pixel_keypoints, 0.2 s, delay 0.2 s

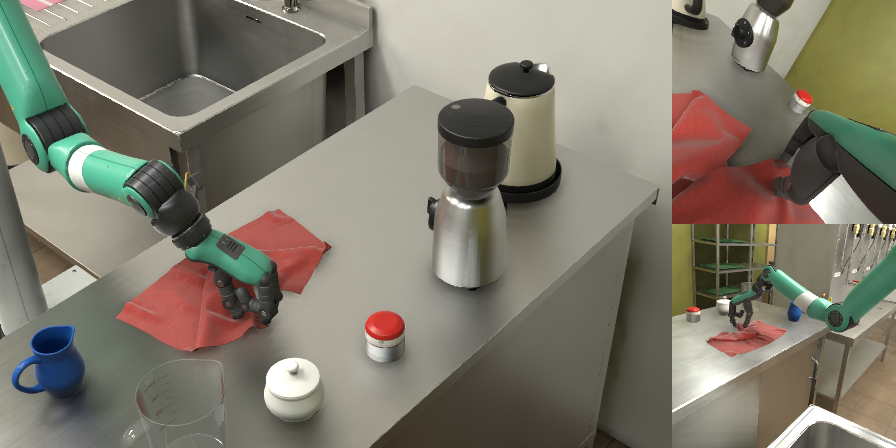R -138 144 1627, 5 79 61, 93 19 -32, 15, tips 22 33 153, 23 82 155, 9 54 93. Camera 2027, -4 -79 -61

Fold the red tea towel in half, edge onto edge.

R402546503404629502417634503t500507500i500491500m500500500
